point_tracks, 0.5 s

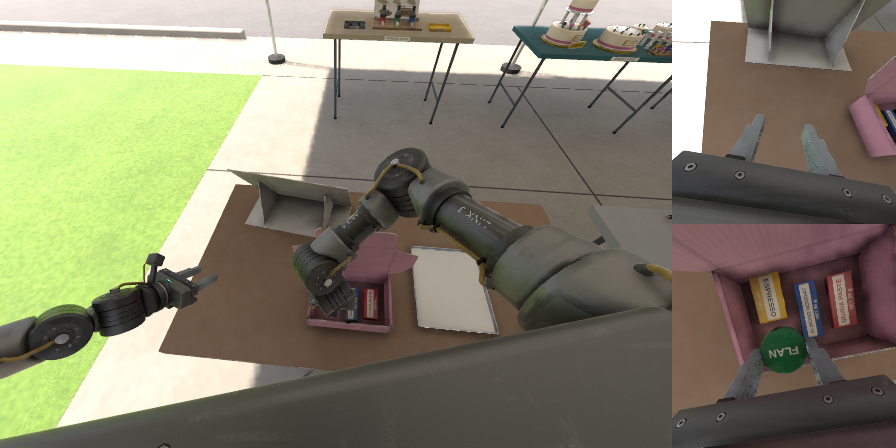R -6 226 708, 3 41 91, 100 7 -6, 54. L -364 140 683, 31 -16 94, 91 34 -25, 48. Base. Head -10 54. Camera 1615, 0 -59 -81
0: (331.4, 295.9, 0.598)
1: (320.3, 300.4, 0.710)
2: (345.8, 302.7, 0.705)
10: (162.1, 291.3, 0.571)
11: (213.6, 278.1, 0.675)
12: (194.7, 268.5, 0.692)
base: (0.000, 0.000, 0.000)
head: (-0.175, 0.944)

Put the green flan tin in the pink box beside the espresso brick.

0: (325.7, 305.0, 0.647)
1: (316.5, 307.9, 0.759)
2: (339.4, 310.0, 0.755)
10: (162.3, 291.3, 0.571)
11: (213.8, 278.0, 0.675)
12: (194.9, 268.5, 0.691)
head: (-0.173, 0.943)
